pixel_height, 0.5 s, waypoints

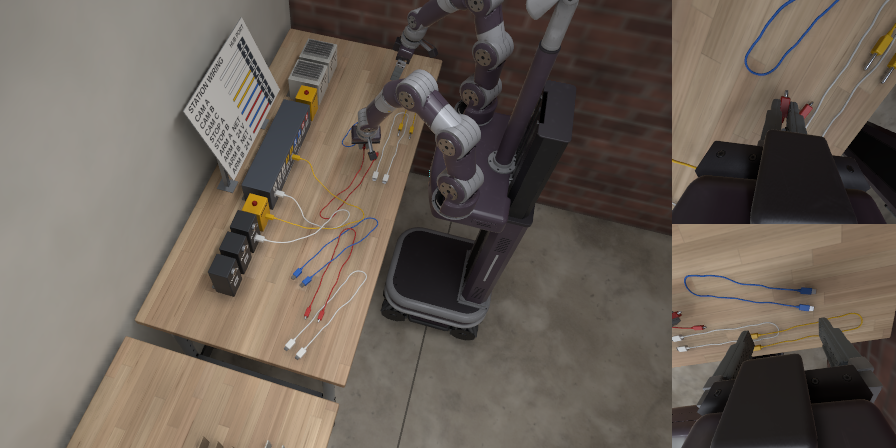R 222 1367 1495, -21 98 7, 29 0 96, 94. L 99 1486 1245, -1 94 34, 100 0 3, 12. Base. Camera 1551, 0 85 53, 100 0 0

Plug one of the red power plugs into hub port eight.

R397067185500500500500 L341132093501430500488 B500500500
